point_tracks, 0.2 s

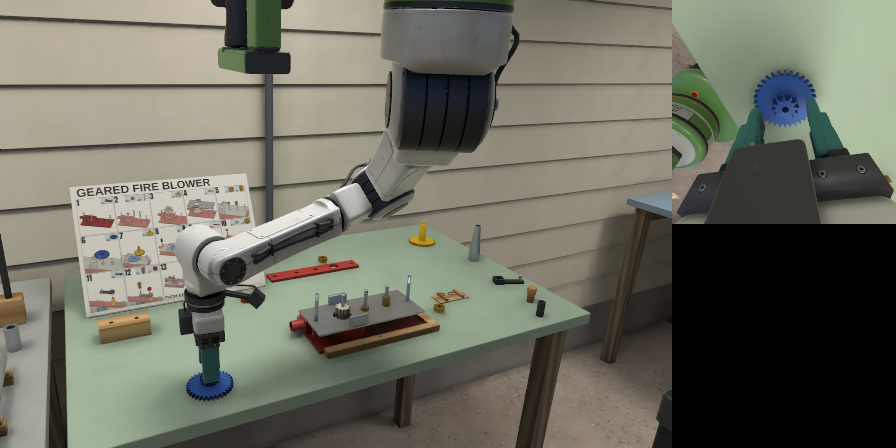R -229 254 940, -4 94 34, -34 -33 88, 52. Base. Camera 609, 4 -94 -33
0: (205.0, 305.1, 0.900)
1: (210.7, 375.9, 0.909)
2: (205.7, 353.4, 0.972)
base: (0.000, 0.000, 0.000)

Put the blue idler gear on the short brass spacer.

0: (205.4, 312.1, 0.906)
1: (209.7, 382.6, 0.914)
2: (207.4, 359.4, 0.979)
